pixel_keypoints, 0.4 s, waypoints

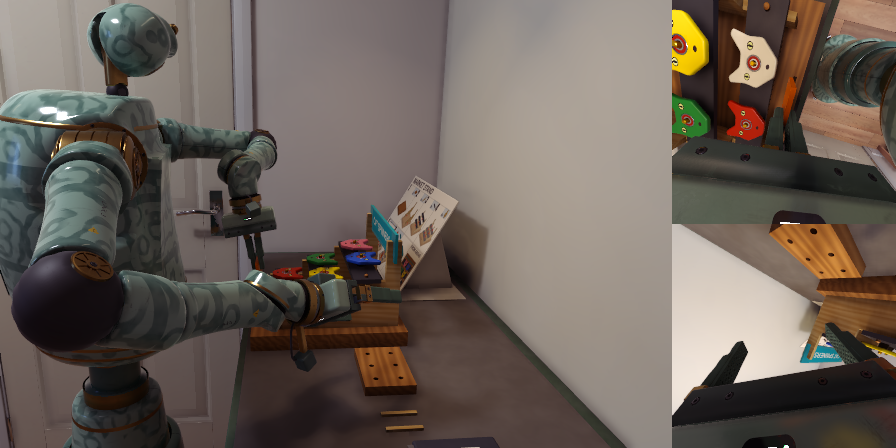R 54 137 863, 75 14 65, -65 36 67, 110. L -173 88 1145, 16 97 19, -98 18 -8, 5. Base. Camera 504, 2 -97 -24

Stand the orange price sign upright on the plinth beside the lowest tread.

L411507510417585510425583510 B500500500
